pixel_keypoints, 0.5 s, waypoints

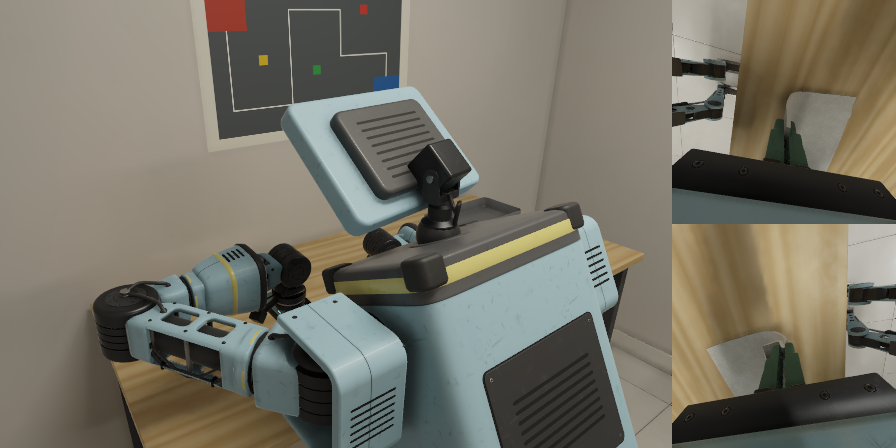R 101 239 1199, -3 90 44, 60 37 -71, 6. L -100 268 1044, -3 90 44, -59 -37 72, 3. Base. Camera 779, -2 -92 -39

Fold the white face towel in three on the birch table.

R535585514533647503543654498 L446622511452694494455697498 B500500500
